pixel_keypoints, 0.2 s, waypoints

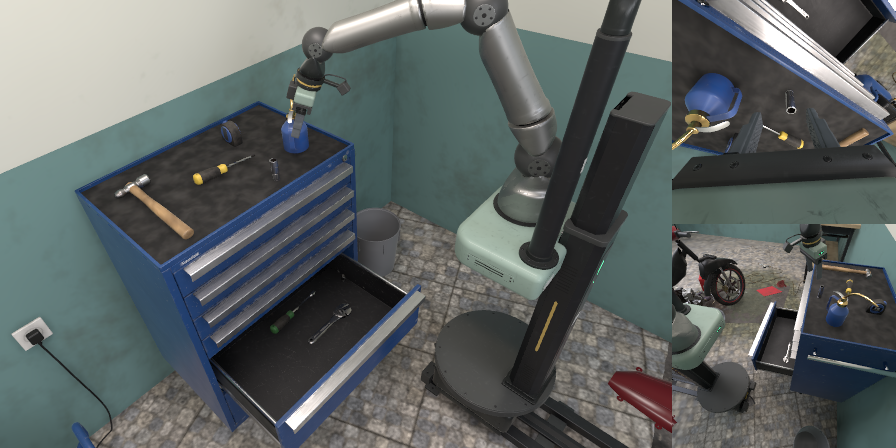R -100 -255 1221, -27 70 66, -8 66 -74, 56. Base. Camera 1374, -5 -74 -67

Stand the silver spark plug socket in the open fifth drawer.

R456321512449366512441388514 B500500500
